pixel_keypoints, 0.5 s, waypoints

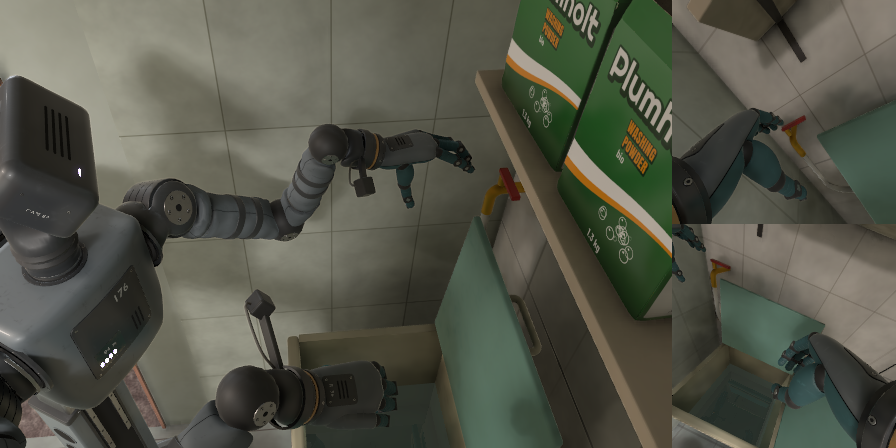R 22 217 771, 5 38 92, 99 -16 2, 30, tips 15 25 124, 21 69 125, 4 69 125, -13 70 121, -28 72 109. L 178 -69 1016, 51 52 68, -82 53 21, 96, tips 15 12 123, 21 -106 124, 4 -106 126, -13 -107 122, -28 -104 102. Camera 1881, 0 -69 -73

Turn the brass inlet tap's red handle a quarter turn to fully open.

done
